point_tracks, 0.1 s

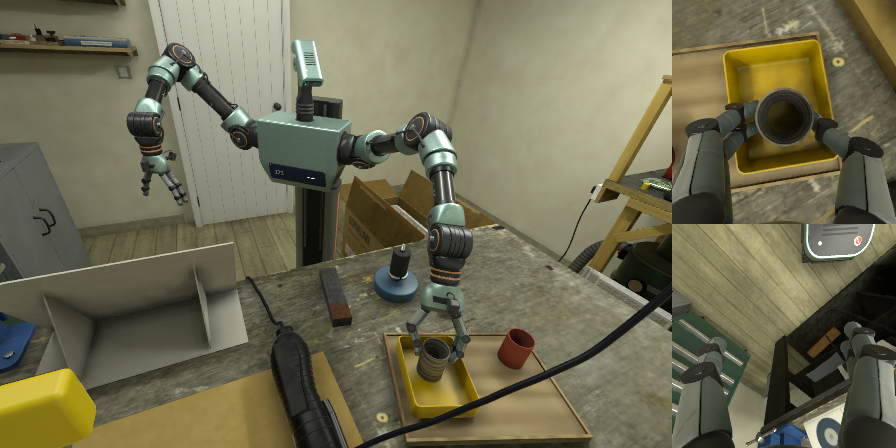R -579 -95 1030, -6 85 52, 95 20 -23, 126, tips 0 -75 146, 12 74 147, -12 74 147. L 210 270 651, -12 99 3, -99 -13 10, 47, tips 0 33 145, 12 -31 146, -12 -31 146. Base. Camera 636, 6 -85 -52
0: (153.6, 160.6, 0.967)
1: (145.0, 190.9, 1.047)
2: (180.9, 198.9, 1.013)
3: (0.000, -0.075, 0.146)
4: (0.012, 0.074, 0.147)
5: (-0.012, 0.074, 0.147)
10: (441.4, 294.4, 0.647)
11: (417.7, 347.5, 0.654)
12: (450.1, 352.8, 0.647)
13: (0.000, 0.033, 0.145)
14: (0.012, -0.031, 0.146)
15: (-0.012, -0.031, 0.146)
base: (0.000, 0.000, 0.000)

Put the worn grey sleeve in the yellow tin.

10: (441.3, 295.6, 0.649)
11: (421.2, 349.1, 0.655)
12: (446.4, 353.3, 0.650)
13: (0.000, 0.015, 0.140)
14: (0.012, -0.015, 0.143)
15: (-0.012, -0.016, 0.142)
